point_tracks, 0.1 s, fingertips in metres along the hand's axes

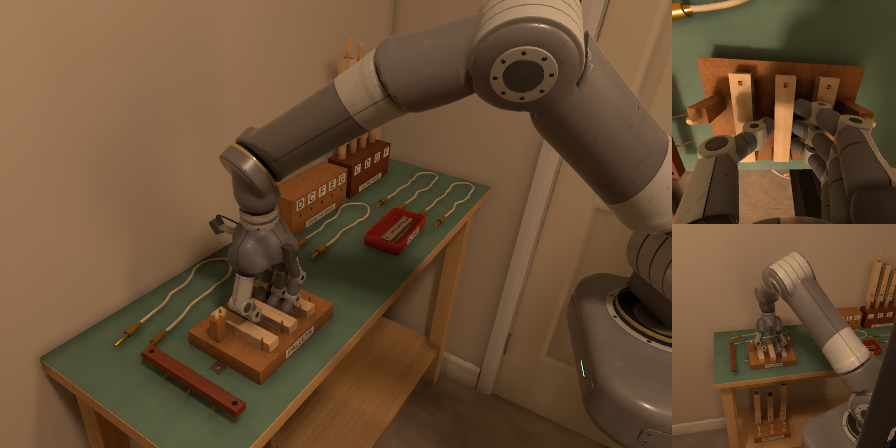R -125 143 885, -3 84 55, 54 -45 71, 22, tips 0 -24 176, 30 20 178, 0 20 178, -30 20 178. Camera 626, 5 -87 -50
0: (260.4, 249.2, 0.819)
1: (256.3, 311.2, 0.870)
2: (271.5, 297.9, 0.899)
3 thumb: (0.000, -0.024, 0.176)
4 index: (0.030, 0.020, 0.178)
5 middle: (0.000, 0.020, 0.178)
6 ring: (-0.030, 0.020, 0.178)

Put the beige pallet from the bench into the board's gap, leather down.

0: (260.2, 244.7, 0.814)
1: (255.0, 308.2, 0.863)
2: (272.4, 293.1, 0.897)
3 thumb: (0.000, -0.027, 0.175)
4 index: (0.030, 0.024, 0.178)
5 middle: (0.000, 0.024, 0.178)
6 ring: (-0.030, 0.024, 0.178)
